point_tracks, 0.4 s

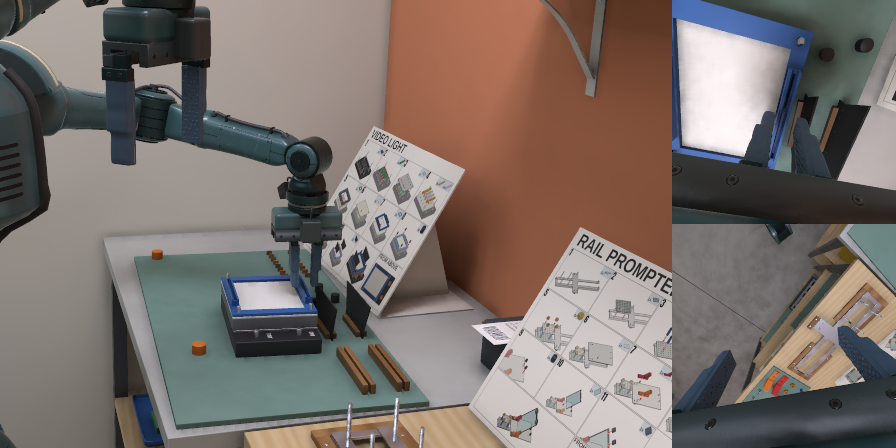R -164 -78 881, -4 96 27, 37 -24 90, 110. L -53 92 1590, -5 96 29, 97 -2 23, 22. Base. Camera 620, 4 -96 -28
0: (158.0, 6.8, 0.849)
1: (119.4, 150.8, 0.823)
2: (194.1, 128.3, 0.940)
10: (306.1, 209.0, 1.556)
11: (315.7, 277.2, 1.595)
12: (290.9, 278.1, 1.586)
base: (0.000, 0.000, 0.000)

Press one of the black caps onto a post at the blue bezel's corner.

0: (157.9, 6.8, 0.849)
1: (119.3, 150.8, 0.823)
2: (194.0, 128.3, 0.940)
10: (317.1, 191.8, 1.613)
11: (325.4, 255.3, 1.666)
12: (298.8, 256.2, 1.653)
